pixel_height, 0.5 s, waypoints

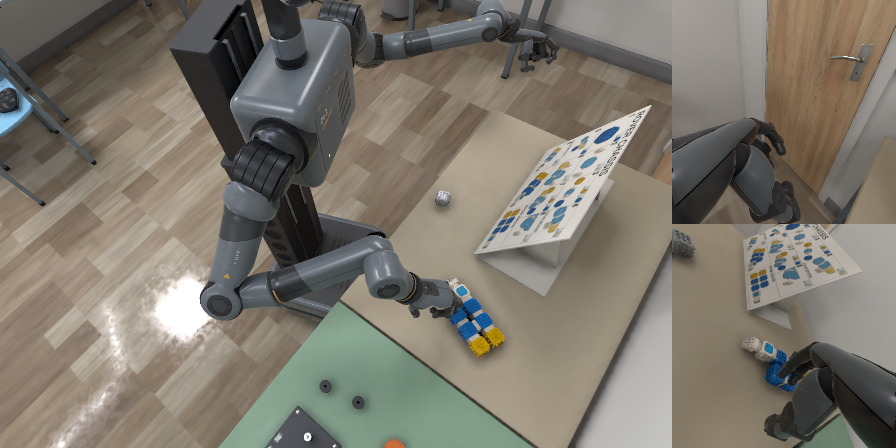R 120 921 291, 2 98 -21, 99 1 16, 53, tips 17 12 124, 27 81 125, 6 82 125, -13 40 66. L 517 884 1007, 30 74 -60, -90 1 -44, 22, tips 17 -20 107, 26 -73 109, 6 -44 75, -13 -40 66. Base. Camera 1003, -9 86 50, 99 11 0

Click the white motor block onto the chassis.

R410336096558545497501t500500500i500500500m500500500r500501499 L539067119500500500501t500500500i500500500m500500499r500500500
